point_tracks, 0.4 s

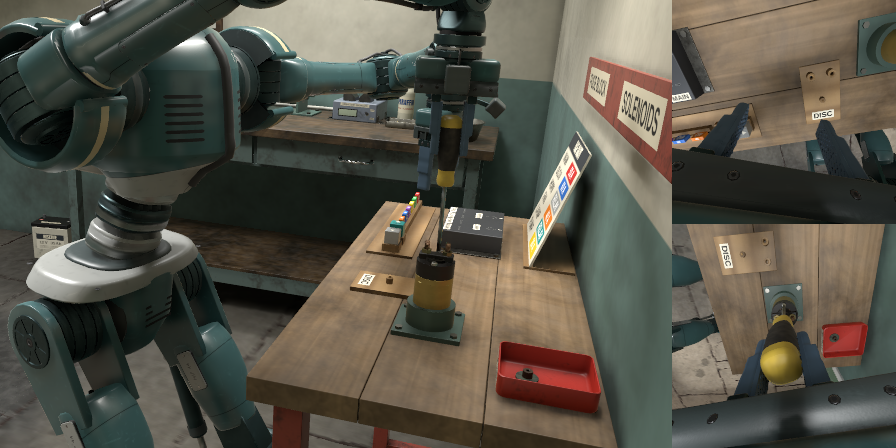R 160 -110 912, -5 95 30, 99 8 -10, 29. L 174 -77 1113, -7 95 30, -63 19 -75, 74. Base. Camera 428, 6 -95 -30
0: (456.9, 57.5, 0.876)
1: (430.6, 143.8, 0.915)
2: (465.6, 146.2, 0.910)
10: (444.3, 108.0, 1.076)
11: (421.7, 182.0, 1.077)
12: (449.6, 174.3, 1.148)
base: (0.000, 0.000, 0.000)

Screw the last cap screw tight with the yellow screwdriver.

0: (457.9, 52.0, 0.874)
1: (441.7, 139.5, 0.911)
2: (456.0, 140.3, 0.910)
10: (444.5, 108.1, 1.076)
11: (421.9, 182.1, 1.077)
12: (449.8, 174.3, 1.148)
